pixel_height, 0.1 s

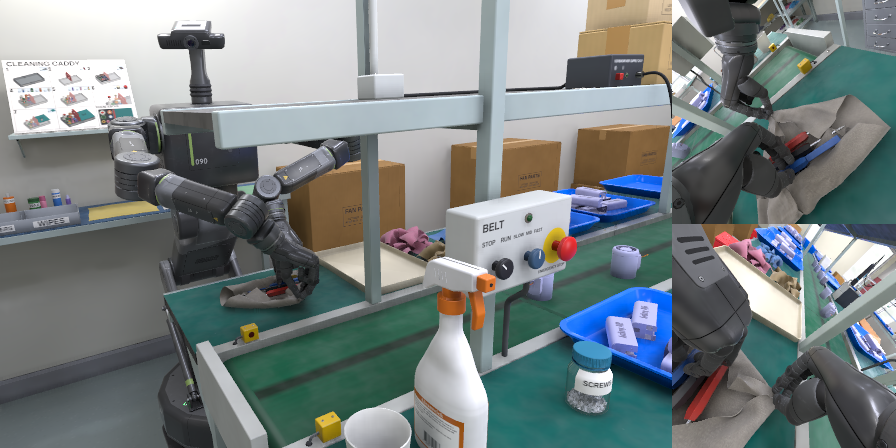R -94 424 959, 2 100 1, 95 -2 30, 0, tips 16 36 123, 23 47 124, 5 43 123, -10 43 56, -22 42 51. L -158 431 1075, -1 100 3, -46 -3 89, 4, tips 15 -37 124, 23 -56 126, 6 -56 125, -10 -40 66, -21 -39 59. Base. Camera 461, -1 27 96, 100 5 0

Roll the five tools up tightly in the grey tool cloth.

R302291037t501513495i498493497m500496497r500500500l501499501 L280276029499500500517t500509501i500491500m500488501r500500501l500500500 B500500500
